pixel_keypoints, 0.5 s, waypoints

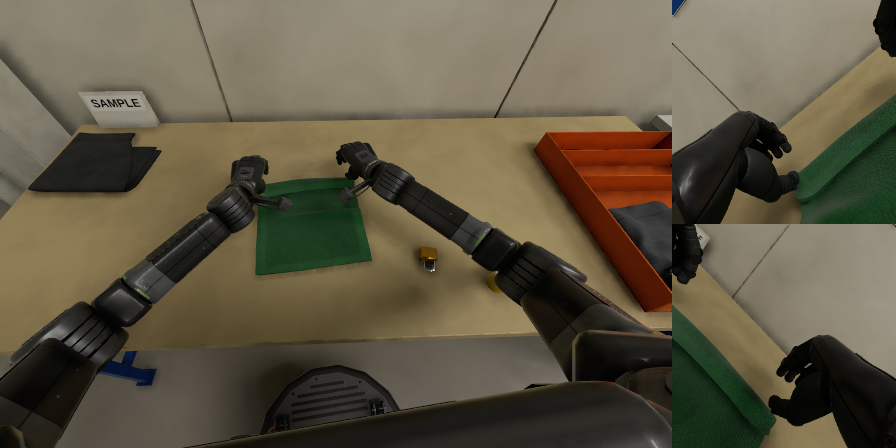R 26 -159 770, -21 8 97, -41 -91 -1, 26, tips 15 26 124, 21 67 125, 4 67 126, -13 68 122, -27 70 109. L -198 -122 744, -5 4 100, -3 100 -4, 26, tips 15 -26 124, 21 -67 125, 4 -68 125, -13 -67 121, -28 -70 109. Base. Head -8 52. Camera 586, 1 -59 -81

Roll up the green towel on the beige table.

R522393507513428506506401506t500500500i500500500m500500500r500500500l500500500 L418414505428446504429416505t500500500i500500500m500500500r500500500 B500500500
